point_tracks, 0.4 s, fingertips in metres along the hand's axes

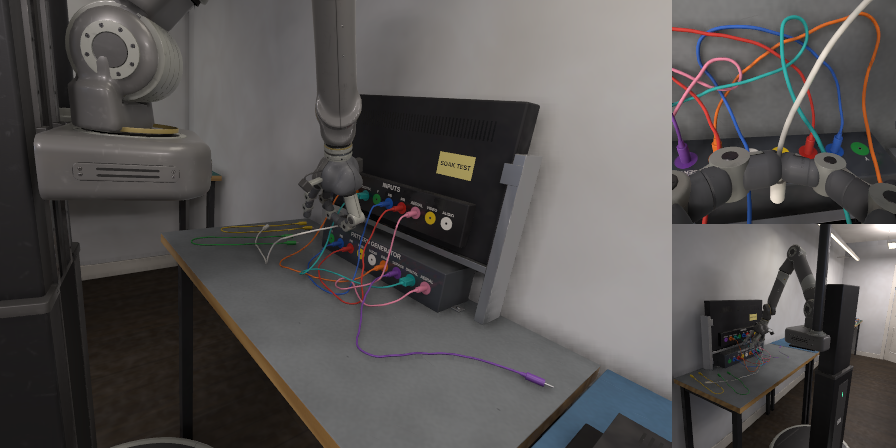R 7 -2 877, 1 82 58, -61 -45 65, 0, tips 0 -13 158, 30 94 176, 0 5 161, -30 95 176. Base. Camera 391, 11 -95 -28
0: (337.6, 177.9, 0.808)
1: (340.7, 224.1, 0.871)
2: (335.6, 220.4, 0.884)
3 thumb: (0.000, -0.013, 0.158)
4 index: (0.030, 0.094, 0.176)
5 middle: (0.000, 0.005, 0.161)
6 ring: (-0.030, 0.095, 0.176)
base: (0.000, 0.000, 0.000)

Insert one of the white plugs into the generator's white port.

0: (338.6, 215.5, 0.832)
1: (341.9, 257.8, 0.895)
2: (336.9, 253.7, 0.908)
3 thumb: (0.000, 0.009, 0.142)
5 middle: (0.000, -0.029, 0.132)
6 ring: (-0.030, 0.095, 0.175)
